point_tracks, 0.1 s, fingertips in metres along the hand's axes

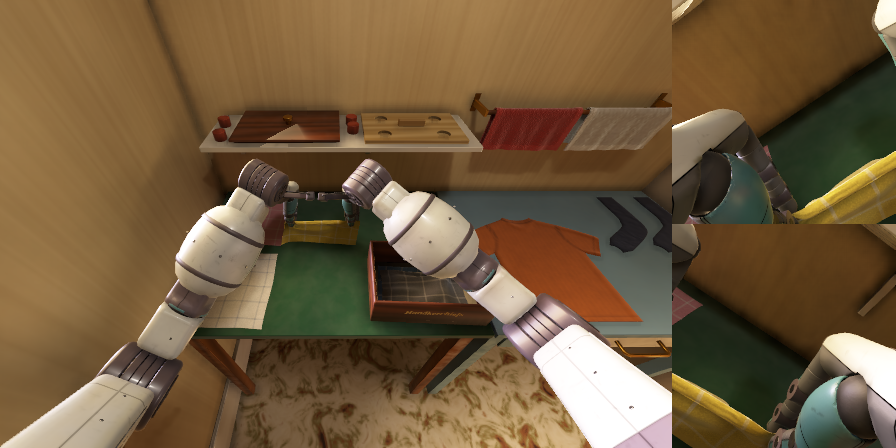R 47 -19 801, 0 68 73, 0 -73 68, 0, tips 21 46 154, 31 61 155, 6 60 154. L -137 -20 803, -1 69 73, 0 73 -69, 0, tips 20 -42 154, 26 -60 154, 6 -60 153. Base. Head 0 46. Camera 683, 0 -70 -72
0: (351.8, 186.6, 0.714)
1: (350.1, 219.4, 0.794)
2: (349.9, 214.8, 0.808)
3 thumb: (0.021, 0.046, 0.154)
4 index: (0.031, 0.061, 0.155)
5 middle: (0.006, 0.060, 0.154)
10: (286.0, 185.9, 0.716)
11: (290.7, 218.7, 0.796)
12: (291.4, 214.2, 0.810)
13 thumb: (0.020, -0.042, 0.154)
14 index: (0.026, -0.060, 0.154)
15 middle: (0.006, -0.060, 0.153)
base: (0.000, 0.000, 0.000)
head: (-0.002, 0.798)

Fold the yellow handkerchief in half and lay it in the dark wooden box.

0: (351.9, 188.2, 0.710)
1: (350.2, 221.0, 0.791)
2: (349.9, 216.3, 0.805)
3 thumb: (0.024, 0.076, 0.143)
4 index: (0.029, 0.043, 0.147)
5 middle: (0.006, 0.053, 0.150)
10: (285.6, 187.5, 0.714)
11: (290.2, 220.4, 0.793)
12: (291.0, 215.8, 0.807)
13 thumb: (0.024, -0.072, 0.143)
14 index: (0.029, -0.043, 0.147)
15 middle: (0.007, -0.054, 0.150)
